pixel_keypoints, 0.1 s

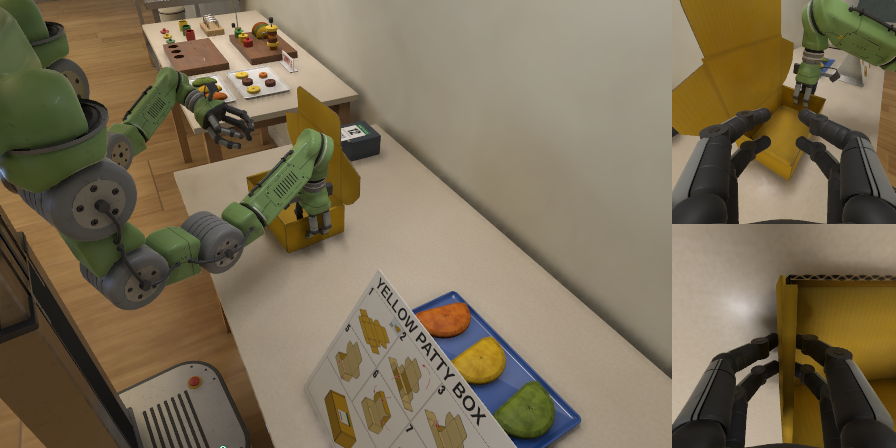R -62 14 1174, -5 71 70, -53 -62 59, 4, tips 18 -11 146, 18 9 146, -18 8 146, -18 -12 146. L -250 -237 1214, 80 58 -11, -50 56 -66, 30, tips 18 23 147, 18 -23 146, -18 -23 147, -18 23 147. Base. Camera 1618, 0 -76 -65

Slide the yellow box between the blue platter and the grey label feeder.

R476455499477509502474503498t500516493i500477488m500477488r500523489 L373330500401373500413362500t500500500i500500500m500499501r500500499 B548469513
